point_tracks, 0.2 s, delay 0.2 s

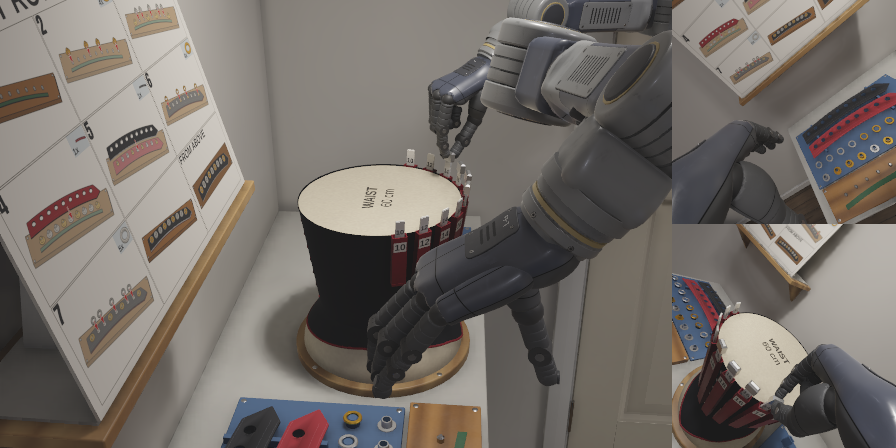R 169 -111 1150, -15 92 36, -89 2 -45, 0, tips 15 38 124, 17 56 125, 7 45 62, -10 43 55, -22 42 50. L 97 106 576, 5 89 46, 99 2 -15, 96, tips 15 12 123, 21 -106 124, 4 -106 125, -13 -107 122, -28 -104 102. Base. Camera 728, -5 -89 -46
0: (466.4, 67.9, 1.108)
1: (454.8, 148.4, 1.155)
2: (443.6, 148.2, 1.146)
3: (0.015, 0.038, 0.124)
4: (0.017, 0.056, 0.125)
5: (0.007, 0.045, 0.062)
6: (-0.010, 0.043, 0.055)
7: (-0.022, 0.042, 0.050)
10: (470.4, 222.5, 0.521)
11: (545.6, 369.5, 0.568)
12: (387.3, 362.0, 0.585)
13: (0.015, 0.012, 0.123)
14: (0.021, -0.106, 0.124)
15: (0.004, -0.106, 0.125)
16: (-0.013, -0.107, 0.122)
17: (-0.028, -0.104, 0.102)
base: (0.000, 0.000, 0.000)

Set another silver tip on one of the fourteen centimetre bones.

0: (466.0, 70.2, 1.108)
1: (454.2, 150.5, 1.156)
2: (442.9, 150.3, 1.147)
3: (0.017, 0.046, 0.122)
4: (0.018, 0.047, 0.122)
5: (0.007, 0.044, 0.063)
6: (-0.010, 0.043, 0.056)
7: (-0.021, 0.042, 0.051)
10: (470.2, 223.1, 0.521)
11: (545.3, 370.0, 0.568)
12: (387.0, 362.4, 0.585)
